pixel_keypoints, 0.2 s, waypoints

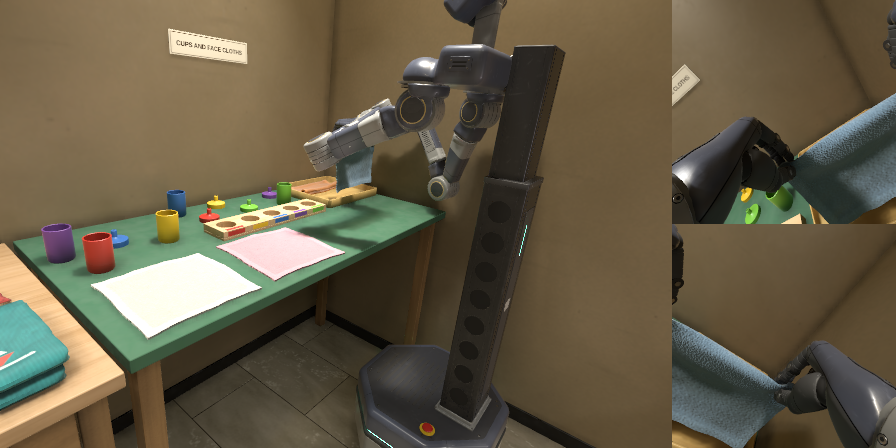R 147 -344 1564, -43 74 52, -66 -65 38, 8, tips 12 37 125, 22 51 126, 4 69 125, -13 53 121, -28 55 109. L 18 -303 1416, -38 72 58, 65 65 -38, 4, tips 15 -35 125, 21 -54 125, 4 -55 126, -13 -47 122, -27 -49 109. Base. Camera 417, 7 -94 -33

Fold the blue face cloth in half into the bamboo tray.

R549339498536378500533375497t503506499i499496498m500500500r500500500l500500500 L517337498506381500504378497t500497499i500502499m500501500r500500500l500500500 B471500500
